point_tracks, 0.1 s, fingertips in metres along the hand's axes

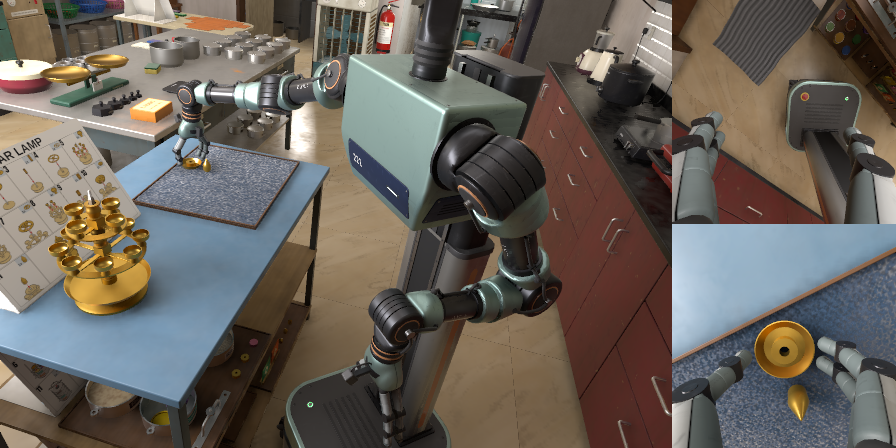R -497 -227 1533, -21 77 60, 57 -40 71, 71, tips 0 -44 146, 12 45 147, -12 44 147. L 73 346 865, -11 83 55, -43 -53 73, 126, tips 0 75 145, 12 -74 147, -12 -74 147. Base. Camera 1526, 10 -83 -55
0: (190.5, 125.2, 1.460)
1: (178.9, 160.7, 1.500)
2: (200.3, 152.8, 1.566)
3 thumb: (0.000, -0.044, 0.146)
4 index: (0.012, 0.045, 0.147)
5 middle: (-0.012, 0.044, 0.147)
10: (383.0, 361.1, 0.799)
11: (355.4, 372.8, 0.918)
12: (392.5, 435.5, 0.811)
13 thumb: (0.000, 0.075, 0.145)
14 index: (0.012, -0.074, 0.147)
15 middle: (-0.012, -0.074, 0.147)
base: (0.000, 0.000, 0.000)

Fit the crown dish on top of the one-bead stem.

0: (191.0, 129.3, 1.467)
1: (180.2, 164.3, 1.510)
2: (200.0, 156.7, 1.571)
3 thumb: (0.000, -0.042, 0.146)
4 index: (0.012, 0.039, 0.147)
5 middle: (-0.012, 0.039, 0.147)
10: (383.0, 361.1, 0.799)
11: (355.3, 372.8, 0.918)
12: (392.4, 435.5, 0.811)
